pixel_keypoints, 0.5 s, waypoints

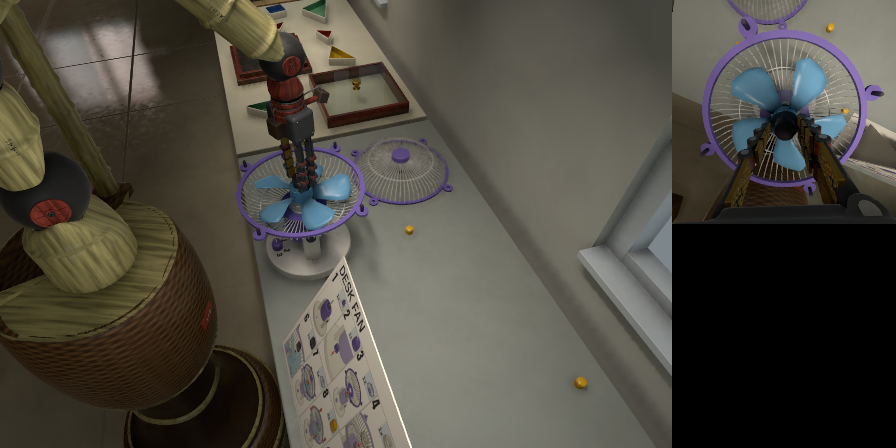R -83 -109 997, 4 67 74, 68 53 -51, 44. Base. Camera 1684, -5 -66 -75

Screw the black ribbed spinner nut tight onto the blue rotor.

R456358498448426482476423515 B500500500
